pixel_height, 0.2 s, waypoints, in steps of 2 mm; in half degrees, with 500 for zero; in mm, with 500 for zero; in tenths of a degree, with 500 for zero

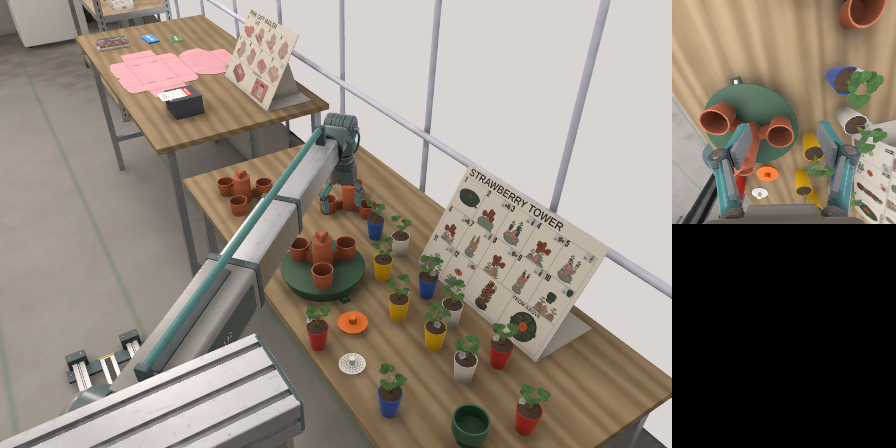R 1 869 1268, 0 100 0, 95 0 31, 78. Base. Camera 1729, -1 59 81, 100 2 0

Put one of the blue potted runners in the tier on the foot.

R363196430500476500500
